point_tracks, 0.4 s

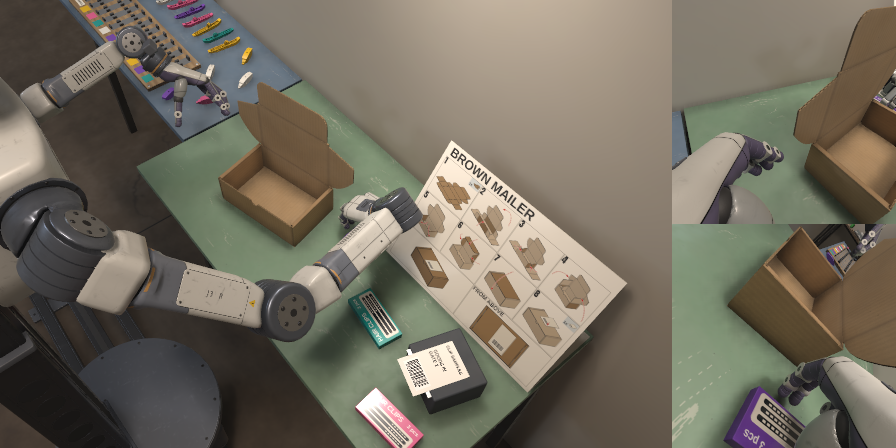R 59 20 1369, 12 48 87, -72 -56 40, 67, tips 15 6 124, 23 88 125, 6 88 125, -10 40 66, -21 39 60. L -317 -256 1431, 22 94 26, -89 30 -34, 96, tips 15 12 123, 21 -106 124, 4 -106 125, -12 -106 122, -28 -105 102. Base. Camera 1927, 0 -59 -81
0: (356.4, 205.2, 1.264)
1: (375.6, 242.7, 1.351)
2: (347.0, 221.0, 1.386)
3: (0.015, 0.006, 0.124)
4: (0.023, 0.088, 0.125)
5: (0.006, 0.088, 0.125)
6: (-0.010, 0.040, 0.066)
7: (-0.021, 0.039, 0.060)
10: (187.3, 64.2, 1.401)
11: (177.5, 121.0, 1.411)
12: (224.7, 109.5, 1.451)
13: (0.015, 0.012, 0.123)
14: (0.021, -0.106, 0.124)
15: (0.004, -0.106, 0.125)
16: (-0.012, -0.106, 0.122)
17: (-0.028, -0.105, 0.102)
base: (0.000, 0.000, 0.000)

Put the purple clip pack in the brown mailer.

0: (356.9, 207.4, 1.273)
1: (376.0, 244.4, 1.360)
2: (347.7, 222.9, 1.396)
5: (0.006, 0.087, 0.125)
10: (187.2, 64.2, 1.401)
11: (177.4, 121.0, 1.411)
12: (224.6, 109.5, 1.451)
14: (0.021, -0.105, 0.124)
16: (-0.012, -0.107, 0.122)
